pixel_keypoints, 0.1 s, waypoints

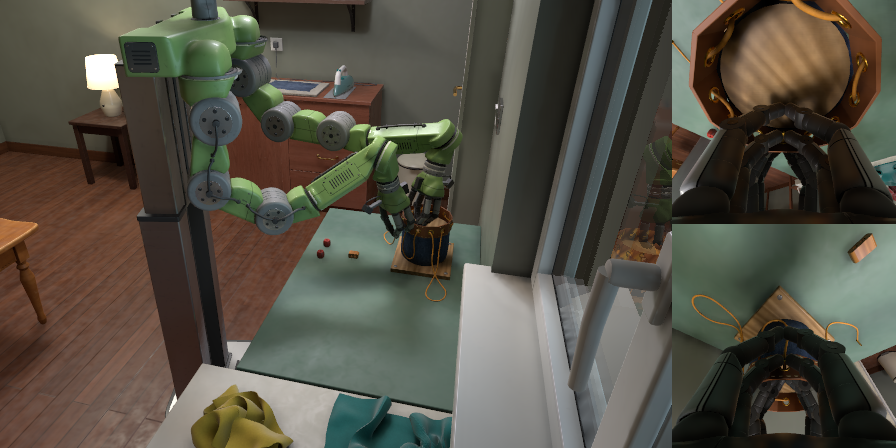R 179 16 1417, 27 76 60, -50 -42 76, 0, tips 19 -5 147, 18 5 148, -18 9 147, -18 -8 147. L 230 -4 1440, -24 91 35, 51 42 -75, 0, tips 18 7 146, 18 -6 146, -18 -8 147, -18 8 146. Base. Camera 1638, 0 -87 -49

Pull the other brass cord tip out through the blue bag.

R554457499565509500560505500t500511495i500482492m500486494r500514494 L592439499582501497576494501t500499499i500503498m500505498r500496498 B500500500
